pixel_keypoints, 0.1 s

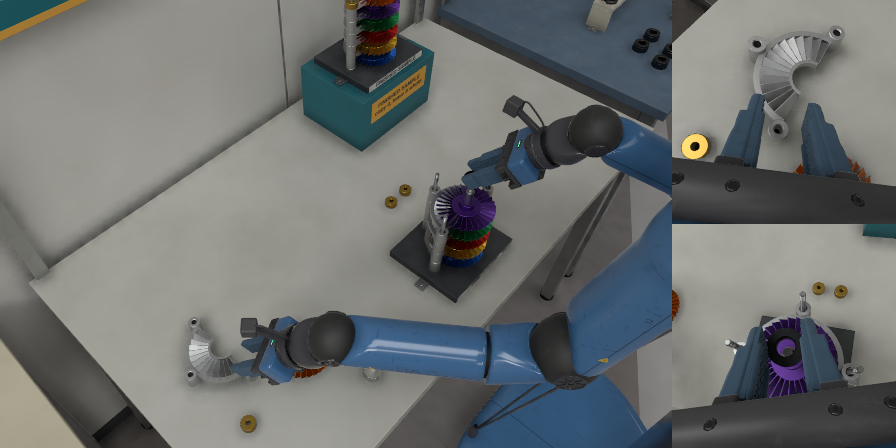R 246 -90 1044, -64 22 73, 39 -73 57, 31. L -153 228 1003, -67 28 69, 29 -75 59, 35. Base. Camera 1004, -1 -62 -78

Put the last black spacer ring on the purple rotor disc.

R696393501634436504639413498 L453685503416677503404720503 B500500500
